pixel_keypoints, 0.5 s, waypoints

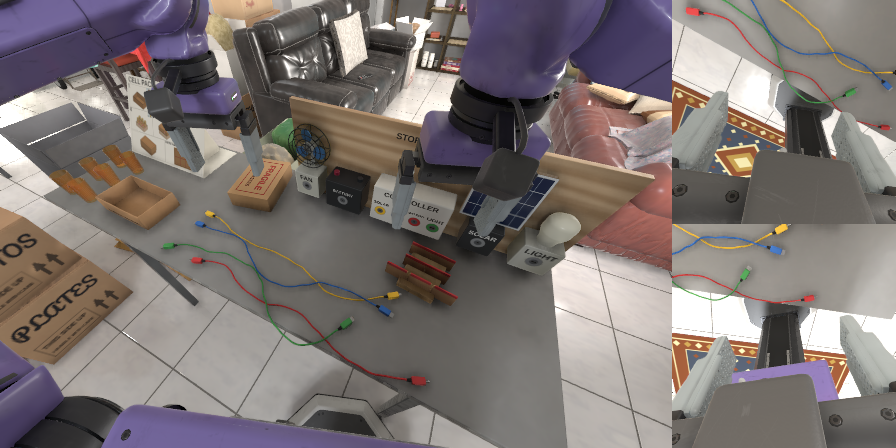R 130 -7 306, 0 65 76, 99 8 -7, 94. L -180 -99 405, 0 65 76, 99 8 -7, 94. Base. Camera 616, 0 -65 -76

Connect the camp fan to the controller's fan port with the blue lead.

R649354494557486496652498496 L360291499425412500359405499 B500500360
